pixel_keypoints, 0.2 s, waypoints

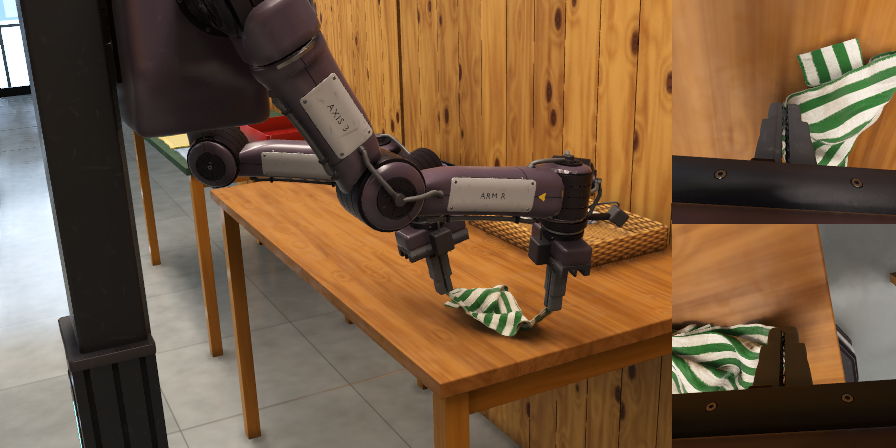R 345 123 1280, 1 90 43, 22 42 -88, 2. L 183 104 1377, 25 90 37, 89 -36 28, 3. Base. Camera 588, -6 -95 -30

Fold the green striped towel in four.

R723511500710606501719619498 L591495500612585501599593500 B500500500
